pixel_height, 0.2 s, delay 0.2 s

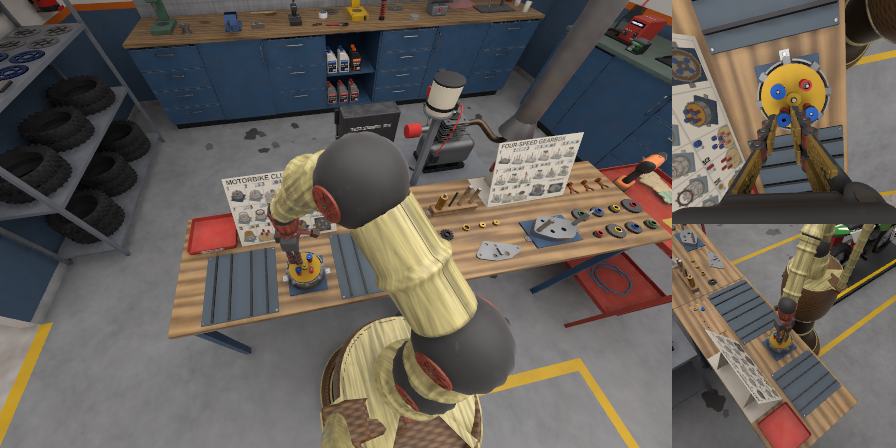R -142 804 399, 0 100 1, 4 1 -100, 21. Base. Camera 925, 0 83 56, 100 0 0

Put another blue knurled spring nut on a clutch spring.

R296255120500606501491 B500500500
